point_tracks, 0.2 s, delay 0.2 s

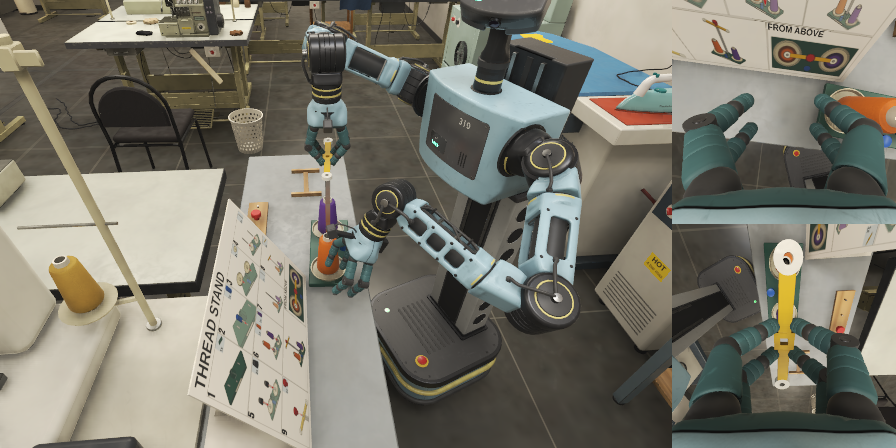R -19 -154 855, 0 75 67, -100 3 -4, 8, tips 18 -11 130, 19 13 130, -19 11 131, -19 -13 130. L 10 113 821, -45 73 52, -21 -65 73, 61, tips 19 39 131, 19 -39 131, -19 -39 131, -19 39 131. Base. Camera 754, 1 -76 -66
0: (325.9, 103.8, 0.775)
1: (332.9, 154.5, 0.856)
2: (320.4, 154.8, 0.855)
3: (0.018, -0.011, 0.130)
4: (0.019, 0.013, 0.130)
5: (-0.019, 0.011, 0.131)
6: (-0.019, -0.013, 0.130)
10: (366.7, 235.8, 0.759)
11: (335.6, 261.7, 0.851)
12: (343.7, 290.0, 0.791)
13: (0.019, 0.039, 0.131)
14: (0.019, -0.039, 0.131)
15: (-0.019, -0.039, 0.131)
16: (-0.019, 0.039, 0.131)
base: (0.000, 0.000, 0.000)

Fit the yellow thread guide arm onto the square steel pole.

0: (326.1, 108.3, 0.782)
1: (331.1, 158.7, 0.861)
2: (322.3, 158.9, 0.860)
3: (0.018, 0.002, 0.124)
4: (0.019, -0.009, 0.120)
5: (-0.019, -0.014, 0.117)
6: (-0.019, 0.010, 0.119)
10: (366.8, 235.2, 0.760)
11: (335.7, 261.1, 0.852)
12: (343.8, 289.4, 0.792)
14: (0.019, -0.040, 0.131)
15: (-0.019, -0.040, 0.131)
16: (-0.019, 0.038, 0.131)
